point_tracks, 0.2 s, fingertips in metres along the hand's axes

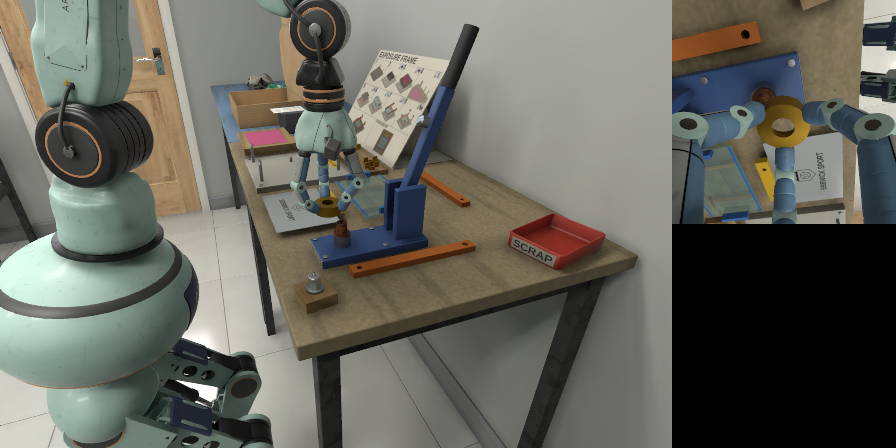R -14 -38 630, 2 88 48, -92 -17 34, 35, tips 0 -25 145, 21 12 146, -22 14 146. Base. Camera 374, -3 -88 -48
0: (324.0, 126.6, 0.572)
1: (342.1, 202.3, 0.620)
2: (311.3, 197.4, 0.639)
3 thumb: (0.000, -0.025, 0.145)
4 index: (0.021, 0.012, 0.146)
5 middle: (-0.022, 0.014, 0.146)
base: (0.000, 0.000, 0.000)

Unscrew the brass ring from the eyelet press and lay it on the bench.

0: (297.0, 137.9, 0.563)
1: (312.4, 213.9, 0.611)
2: (291.9, 208.5, 0.630)
3 thumb: (0.000, 0.003, 0.130)
4 index: (-0.011, -0.009, 0.122)
5 middle: (0.010, -0.008, 0.123)
